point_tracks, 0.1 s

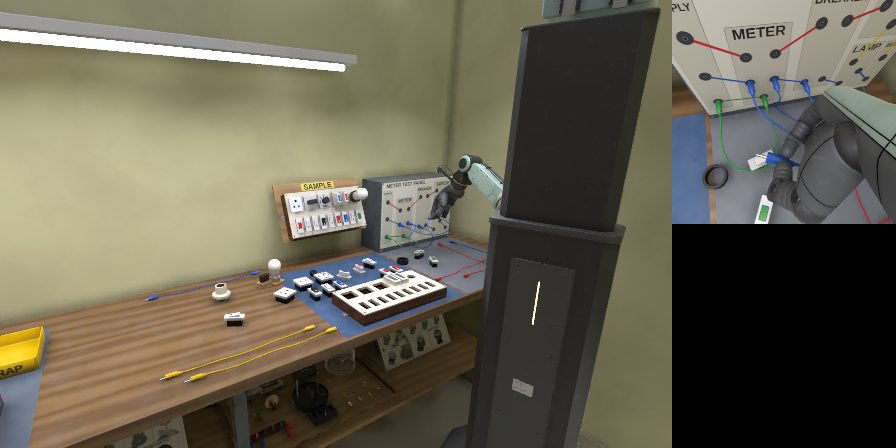R 396 -15 1495, -41 91 -4, 3 5 100, 0, tips 23 41 128, 25 66 130, 8 54 76, -14 52 68. Base. Camera 551, 0 -96 -26
0: (444.1, 192.5, 1.499)
1: (432.8, 219.2, 1.485)
2: (431.7, 219.5, 1.505)
3: (0.023, 0.041, 0.128)
4: (0.025, 0.066, 0.130)
5: (0.008, 0.054, 0.076)
6: (-0.014, 0.052, 0.068)
base: (0.000, 0.000, 0.000)

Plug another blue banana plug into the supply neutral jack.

0: (437.6, 190.9, 1.496)
1: (423.2, 216.2, 1.486)
2: (423.3, 217.0, 1.506)
3: (0.024, 0.048, 0.125)
4: (0.026, 0.061, 0.127)
6: (-0.014, 0.051, 0.068)
